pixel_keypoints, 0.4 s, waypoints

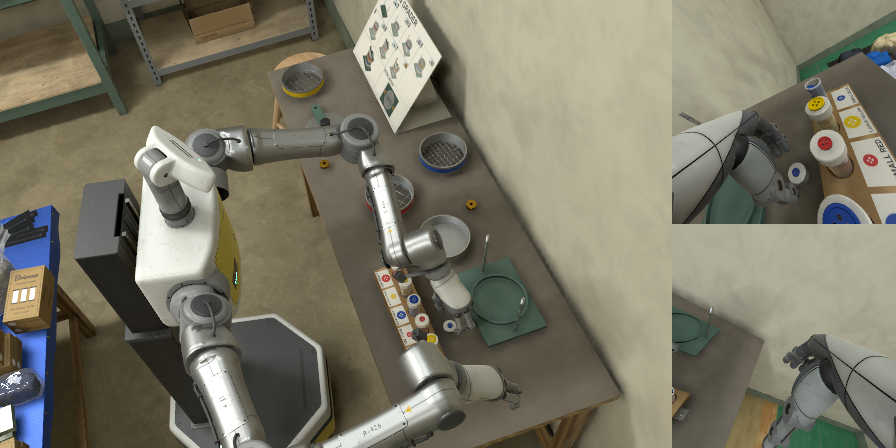R 276 335 1321, 10 57 81, 99 -14 -2, 104, tips 9 -10 133, 25 112 135, 7 113 135, -11 113 131. L 286 238 1697, 10 57 81, -65 -58 49, 48, tips 13 -18 134, 26 -82 136, 7 -83 135, -11 -43 71. Base. Camera 1597, -10 -57 -81

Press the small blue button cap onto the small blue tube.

R645719500609762500671749500 L613614515604639512618658517t502489500i500510500m500510500r499500499 B500499500
